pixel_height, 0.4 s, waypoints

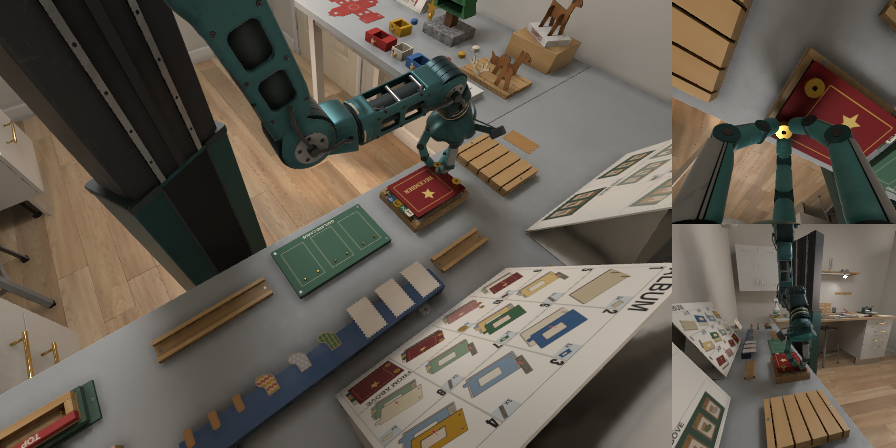R 235 549 552, 1 100 0, -81 0 -58, 14, tips 0 -15 152, 13 7 152, -14 8 152. Base. Camera 607, -1 82 57, 100 1 0

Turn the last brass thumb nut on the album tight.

R437163058499445502503t500498500i501500500m498501500 B500500500
